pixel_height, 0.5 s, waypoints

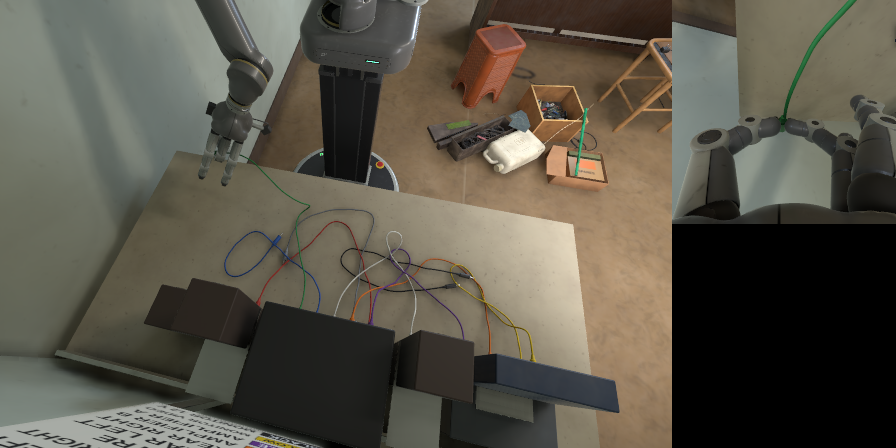R -339 723 580, -51 85 -14, 4 -14 -99, 4, tips 0 -16 159, 30 95 176, 0 11 161, -30 95 176. Base. Camera 863, 0 90 43, 100 0 0

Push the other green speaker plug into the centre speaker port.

R213191131495432501496t500514491i500499501m500477484r500500500 B500500500
